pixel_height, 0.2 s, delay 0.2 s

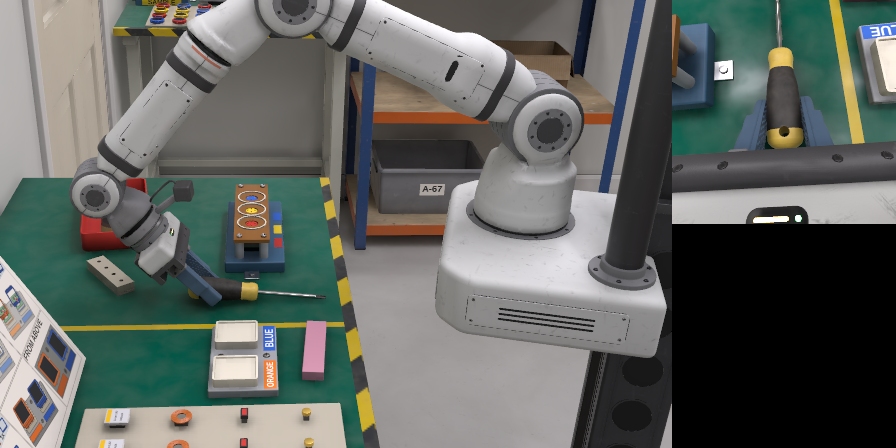R -158 673 1107, 68 74 5, 8 0 -100, 32. Base. Camera 691, 2 45 89, 100 -4 0

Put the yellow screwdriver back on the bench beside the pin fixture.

R211289017500500502519 B500500500
